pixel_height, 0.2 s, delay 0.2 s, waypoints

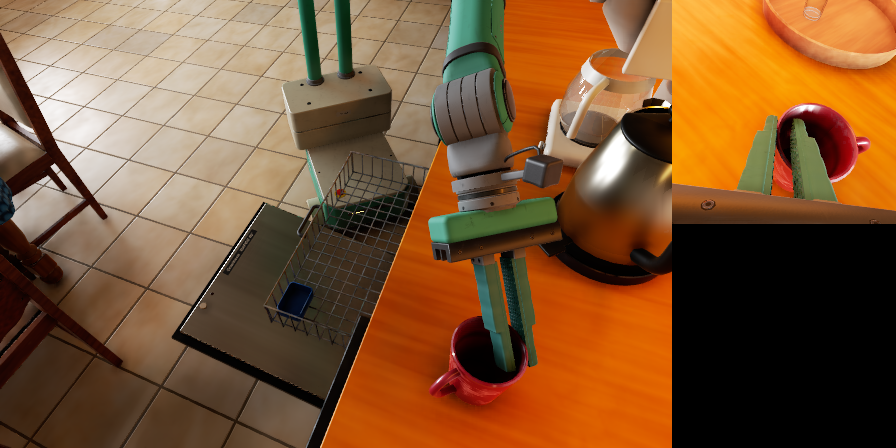R 165 467 181, 13 64 -75, -97 -8 -24, 15. Camera 878, -6 78 63, 100 7 0

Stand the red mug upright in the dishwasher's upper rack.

R516335444500500500485
